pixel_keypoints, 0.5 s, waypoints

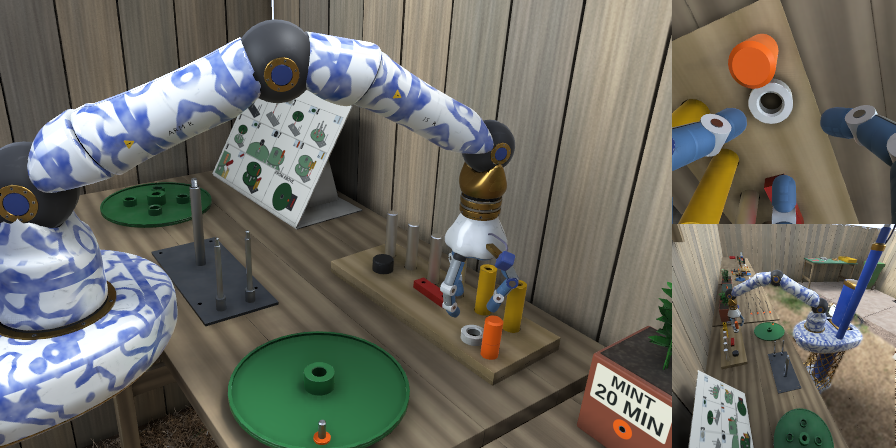R 208 119 985, -2 91 42, -96 -13 24, 57, tips 0 -37 146, 31 18 146, -31 18 147. Base. Camera 613, 2 -91 -42

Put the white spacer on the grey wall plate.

R647526501665634501613622501t500501500i500500500m501500500 B500500500
